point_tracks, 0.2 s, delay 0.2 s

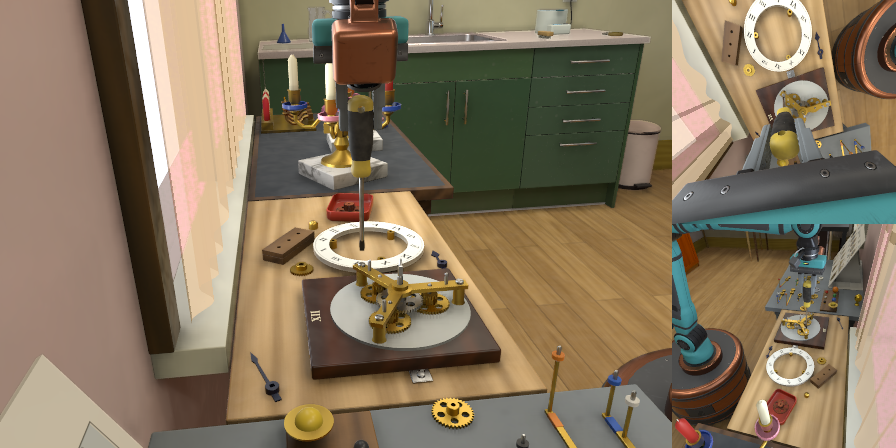R 31 -132 704, 3 92 39, 100 -3 1, 31. Camera 417, -3 -92 -39
0: (358.3, 18.1, 0.657)
1: (339.4, 119.7, 0.704)
2: (379.6, 118.3, 0.704)

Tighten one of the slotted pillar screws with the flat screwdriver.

0: (358.3, 27.6, 0.663)
1: (343.3, 127.7, 0.709)
2: (375.8, 126.5, 0.710)
